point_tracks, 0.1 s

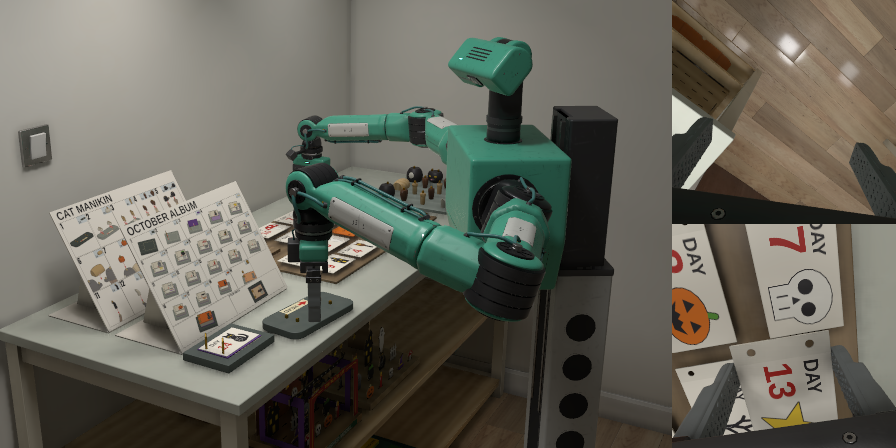R -76 -94 2766, -1 95 32, -86 -17 47, 73. L -38 134 1557, 0 95 32, 2 32 -95, 110. Base. Camera 876, 0 -95 -32
0: (310.6, 155.7, 2.727)
1: (323.3, 195.4, 2.744)
2: (297.9, 190.7, 2.788)
10: (312.7, 235.0, 1.519)
11: (313.5, 315.0, 1.495)
12: (313.4, 285.3, 1.619)
base: (0.000, 0.000, 0.000)

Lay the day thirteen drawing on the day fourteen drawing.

0: (311.1, 159.9, 2.676)
1: (323.6, 200.3, 2.693)
2: (298.7, 195.7, 2.736)
10: (312.5, 235.0, 1.519)
11: (313.3, 315.0, 1.496)
12: (313.2, 285.2, 1.619)
